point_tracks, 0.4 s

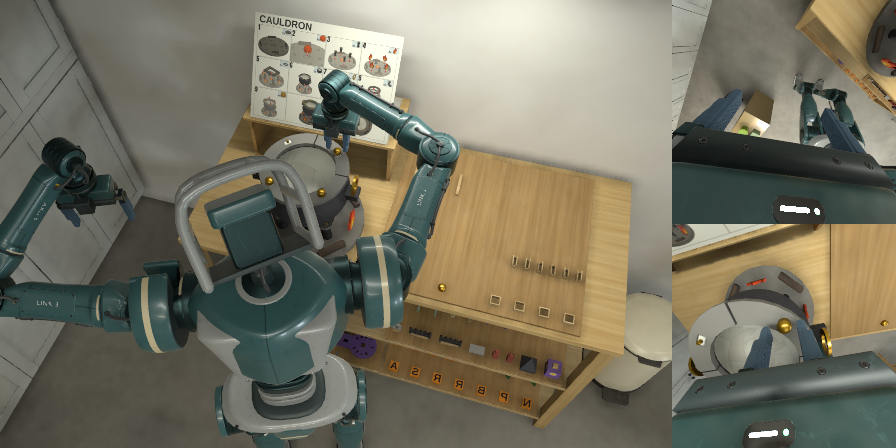R 4 -208 1556, 3 54 84, 96 22 -18, 35. L -514 -14 1307, 4 55 84, 99 -11 3, 110. Base. Camera 1469, -4 -55 -84
0: (334.9, 111.9, 1.456)
1: (326.4, 141.8, 1.561)
2: (346.4, 146.0, 1.551)
10: (81.2, 184.0, 1.207)
11: (132.1, 213.6, 1.309)
12: (73.0, 219.8, 1.306)
base: (0.000, 0.000, 0.000)

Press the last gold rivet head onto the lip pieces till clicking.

0: (349.9, 115.2, 1.413)
1: (340.1, 145.8, 1.519)
2: (360.8, 150.0, 1.509)
10: (81.1, 184.0, 1.207)
11: (132.1, 213.6, 1.309)
12: (73.0, 219.9, 1.306)
